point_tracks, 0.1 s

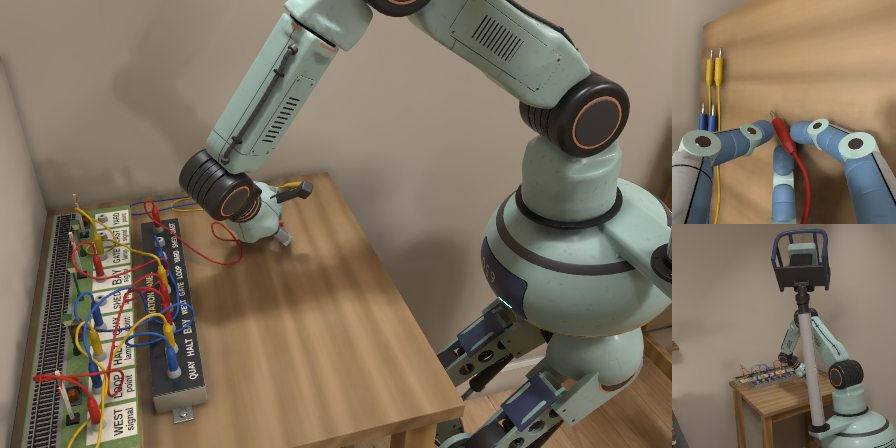R -107 4 1069, 20 23 95, -21 96 -18, 15, tips 0 -18 146, 13 7 146, -11 6 147. Base. Camera 612, 0 -83 -55
0: (248.6, 208.0, 0.955)
1: (274.5, 215.7, 1.072)
2: (269.8, 235.5, 1.066)
3: (0.000, -0.018, 0.146)
4: (0.013, 0.007, 0.146)
5: (-0.011, 0.006, 0.147)
base: (0.000, 0.000, 0.000)

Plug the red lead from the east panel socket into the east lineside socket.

0: (248.7, 208.0, 0.955)
1: (274.3, 216.6, 1.072)
2: (270.0, 234.6, 1.066)
3: (0.000, -0.013, 0.146)
